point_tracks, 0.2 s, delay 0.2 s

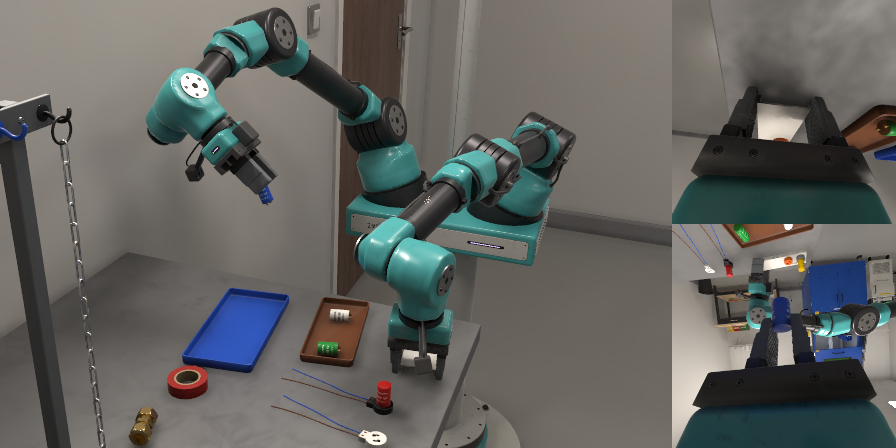R -125 -75 1306, 69 72 7, 27 -34 90, 20. L 134 227 1245, 2 83 56, -97 -12 21, 60. Camera 1574, 2 -91 -40
0: (212.5, 127.5, 1.297)
1: (257.5, 182.4, 1.288)
2: (265.7, 175.6, 1.324)
10: (420.5, 305.9, 1.178)
11: (393.4, 358.9, 1.254)
12: (442.0, 366.4, 1.237)

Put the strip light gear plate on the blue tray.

0: (212.4, 127.4, 1.297)
1: (259.5, 180.7, 1.297)
2: (263.7, 177.3, 1.315)
10: (422.1, 284.6, 1.165)
11: (397.3, 341.1, 1.237)
12: (440.7, 346.0, 1.225)
